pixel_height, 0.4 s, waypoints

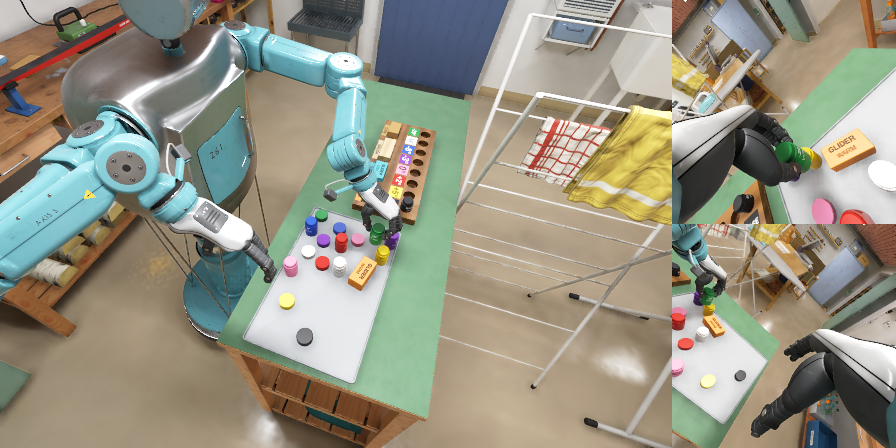R -143 489 307, 0 100 0, 95 0 -32, 96, tips 15 -12 123, 21 106 124, 4 106 125. L 134 666 519, 0 100 0, -92 0 40, 27, tips 15 -27 124, 24 -69 125, 6 -69 125. Base. Camera 797, 3 78 63, 100 -4 0

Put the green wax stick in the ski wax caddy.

R237260308500500500500 L394190134500492499485t502475492i498513496m500513495 B500500500
